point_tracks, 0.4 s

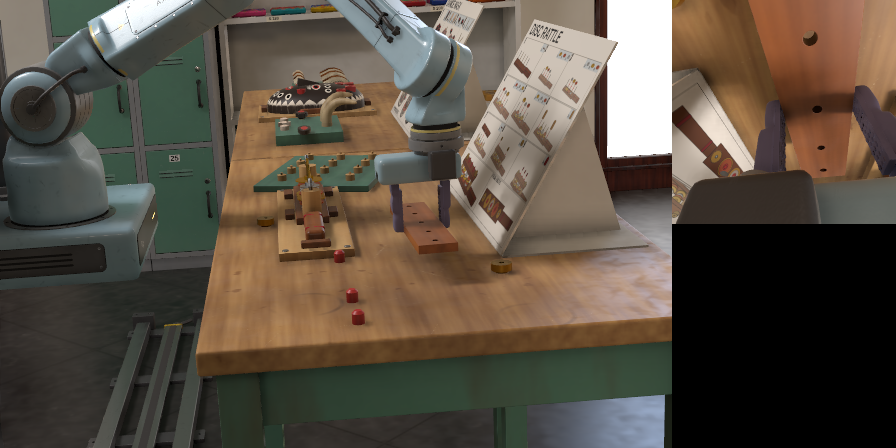R 133 -7 1437, 7 97 24, -99 9 -9, 47. Base. Camera 405, -6 -97 -25
0: (434.4, 124.7, 1.408)
1: (464.4, 214.9, 1.440)
2: (412.7, 219.6, 1.434)
base: (0.000, 0.000, 0.000)

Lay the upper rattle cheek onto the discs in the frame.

0: (385.9, 90.0, 1.482)
1: (411.5, 176.9, 1.514)
2: (369.1, 180.3, 1.509)
